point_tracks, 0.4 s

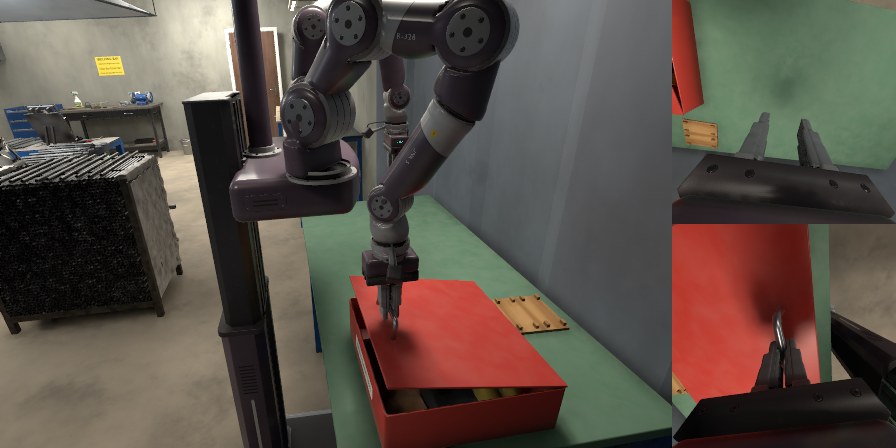R 103 165 731, 5 92 40, -99 10 -11, 10. L 175 -147 1132, 3 91 40, -11 -40 91, 40. Base. Camera 631, -4 -92 -40
0: (388.8, 253.6, 0.683)
1: (395.7, 307.6, 0.732)
2: (380.6, 309.5, 0.729)
10: (394.7, 133.2, 1.084)
11: (390.9, 170.9, 1.160)
12: (396.0, 176.6, 1.105)
base: (0.000, 0.000, 0.000)

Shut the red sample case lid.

0: (387.6, 257.6, 0.685)
1: (393.4, 311.4, 0.734)
2: (379.9, 313.0, 0.731)
10: (394.7, 133.2, 1.083)
11: (390.9, 171.0, 1.159)
12: (396.0, 176.6, 1.104)
